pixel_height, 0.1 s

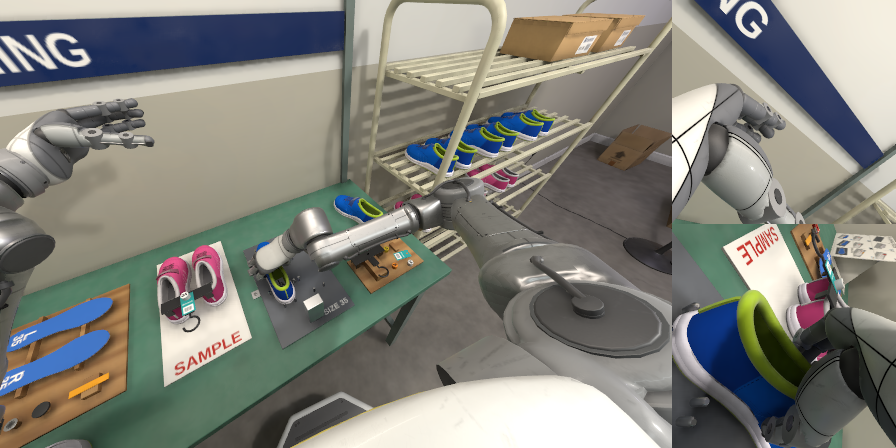R -186 571 371, -24 90 38, -86 -1 -52, 47, tips 13 19 134, 25 82 135, 7 83 135, -11 82 131. L -338 152 388, 80 7 60, 60 7 -80, 104, tips 9 10 133, 25 -112 135, 7 -113 135, -11 -113 131. Base. Camera 624, 0 72 70, 100 0 0

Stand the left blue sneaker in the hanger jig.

R272267053500500500497t500500500 L135121472500500500500
